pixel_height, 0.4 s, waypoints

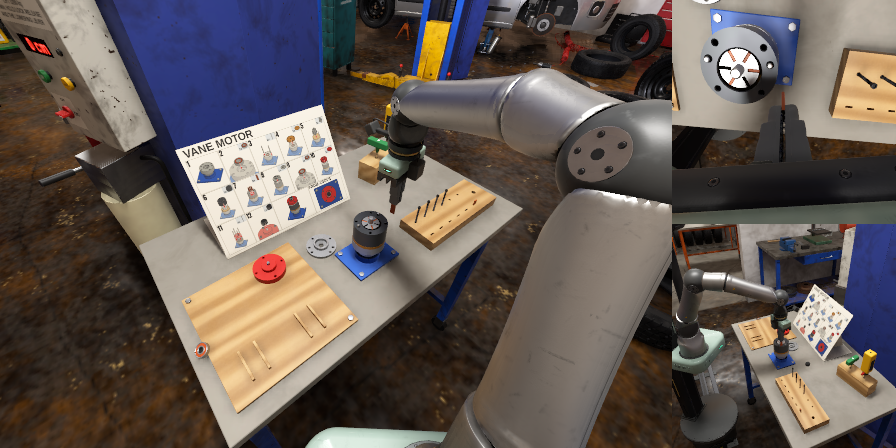R 139 459 542, 0 100 0, 65 0 76, 2. Base. Head 2 45. Camera 645, 0 71 70, 100 0 0

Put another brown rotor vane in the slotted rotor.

R379204180500462500498 B500500500 E499500
